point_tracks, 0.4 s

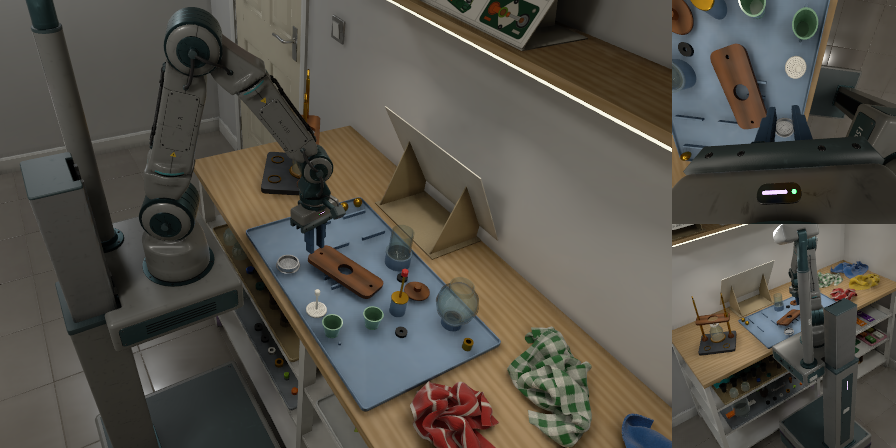R -50 51 1289, -1 81 58, -73 39 -56, 22. Base. Camera 1024, 7 -78 -63
0: (313.8, 202.6, 1.219)
1: (320.7, 240.5, 1.301)
2: (307.7, 247.6, 1.278)
base: (0.000, 0.000, 0.000)

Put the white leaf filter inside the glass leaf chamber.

0: (320.0, 234.4, 1.193)
1: (324.3, 269.3, 1.279)
2: (310.4, 276.4, 1.257)
